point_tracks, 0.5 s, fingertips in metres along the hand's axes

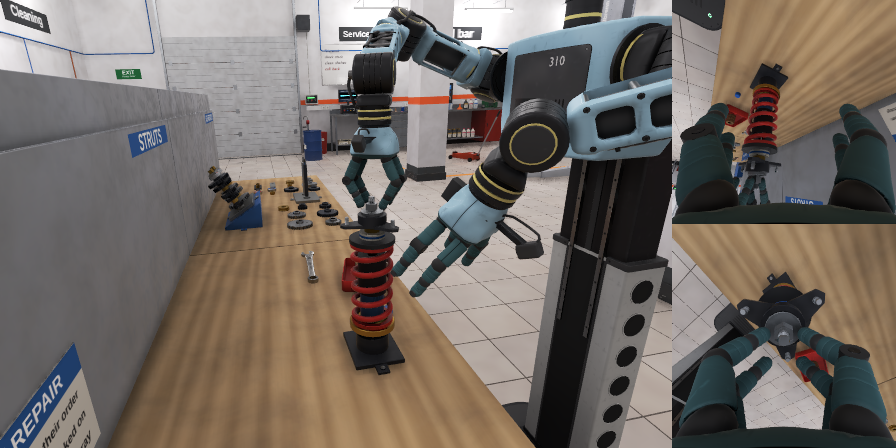R 73 -47 720, 4 95 31, -91 -10 40, 28, tips 19 -22 131, 19 22 131, -19 22 131, -19 -22 131. L 146 58 558, -32 70 63, -73 24 -64, 112, tips 19 66 131, 19 -66 131, -19 -66 131, -19 66 131. Base. Camera 1264, -3 -95 -31
0: (373.6, 132.9, 0.683)
1: (386.0, 198.8, 0.711)
2: (362.0, 197.1, 0.730)
3 thumb: (0.019, -0.022, 0.131)
4 index: (0.019, 0.022, 0.131)
5 middle: (-0.019, 0.022, 0.131)
6 ring: (-0.019, -0.022, 0.131)
10: (481.5, 201.8, 0.482)
11: (407.6, 277.3, 0.516)
12: (458.5, 249.7, 0.600)
13 thumb: (0.019, 0.066, 0.131)
14 index: (0.019, -0.066, 0.131)
15 middle: (-0.019, -0.066, 0.131)
16 ring: (-0.019, 0.066, 0.131)
base: (0.000, 0.000, 0.000)

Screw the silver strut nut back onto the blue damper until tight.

0: (361.7, 133.9, 0.678)
1: (370.1, 196.5, 0.733)
2: (354.7, 202.0, 0.700)
6 ring: (-0.019, -0.021, 0.131)
10: (481.6, 201.8, 0.482)
11: (407.6, 277.3, 0.515)
12: (458.6, 249.7, 0.600)
16 ring: (-0.019, 0.067, 0.130)
